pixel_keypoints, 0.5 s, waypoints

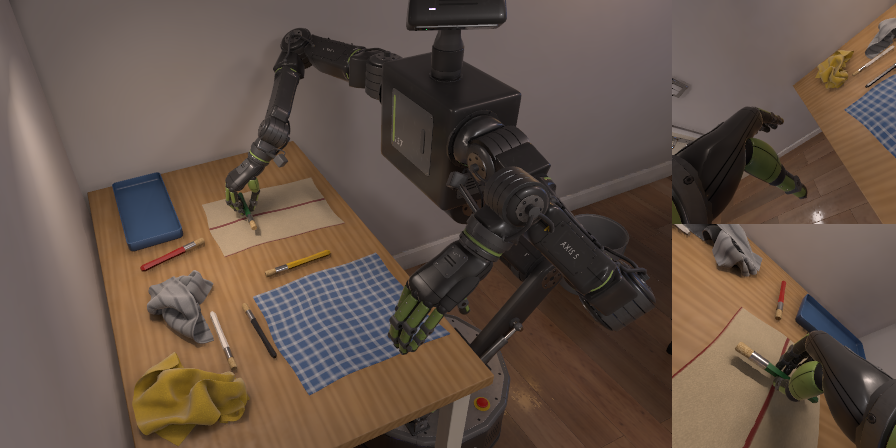R -241 -41 1482, 4 80 60, -91 27 -31, 10, tips 15 33 124, 21 58 126, 4 57 125, -13 56 121, -27 53 110. L 138 142 809, 4 80 61, 91 -28 31, 96, tips 15 12 123, 21 -106 124, 4 -106 125, -13 -107 122, -28 -104 102. Base. Camera 1672, -4 -80 -60

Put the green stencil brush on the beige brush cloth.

R405423502414478501407482503t501518494i499488496m501494497r500499499l500500500 L599550500 B500500500
